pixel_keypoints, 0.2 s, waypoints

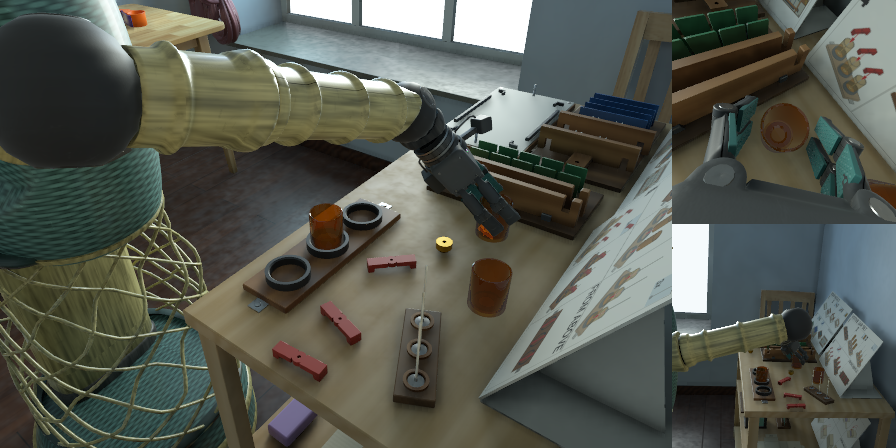R 258 -29 872, 69 57 45, 6 57 -82, 75. Camera 1343, -4 -82 -57

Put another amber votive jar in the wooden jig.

R614409504648455504667502504
